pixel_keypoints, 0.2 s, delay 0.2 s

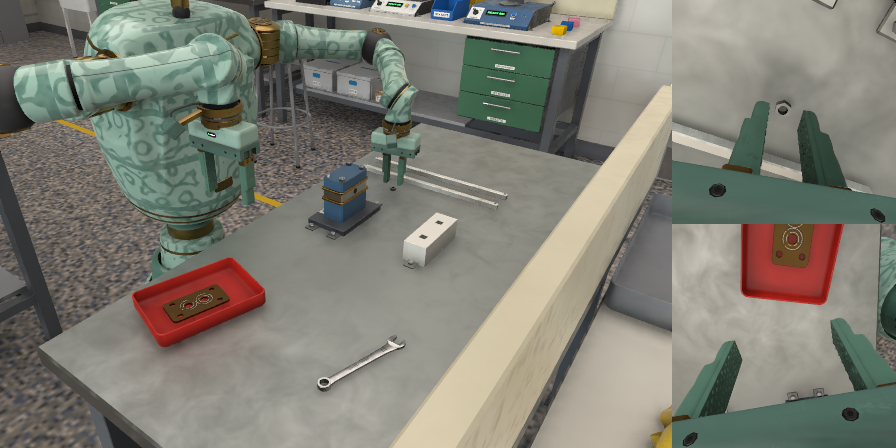R -179 -57 908, 0 86 51, -83 -29 48, 74. L 144 -114 1349, 0 86 51, -90 -23 38, 25. Base. Camera 629, 0 -86 -51

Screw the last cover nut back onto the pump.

R386346500 L559373508548437508564443508 B500500500
